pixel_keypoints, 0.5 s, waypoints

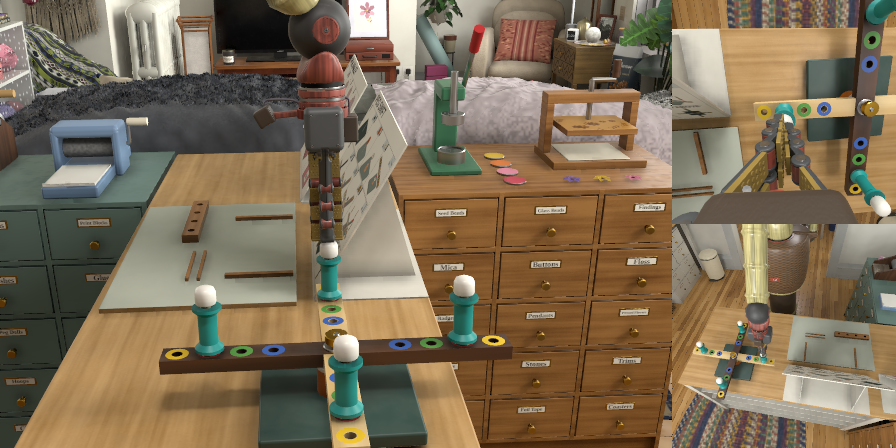R -13 8 1068, 3 96 29, 5 29 -95, 0. Base. Camera 574, -1 -93 -37

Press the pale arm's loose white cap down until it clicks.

R485396504488514505488522501 B500500500
